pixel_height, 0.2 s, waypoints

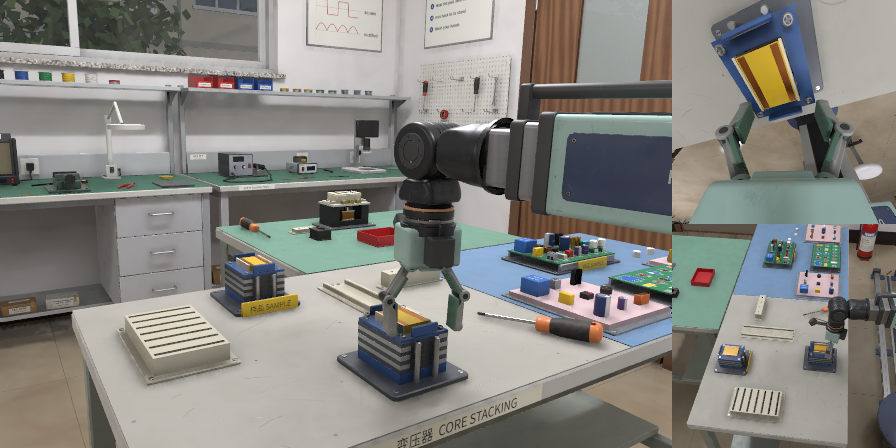R 118 265 679, 0 100 0, 97 0 25, 78. Base. Camera 343, 0 19 98, 100 -2 0

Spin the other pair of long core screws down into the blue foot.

R422322083500501500501 B500501500
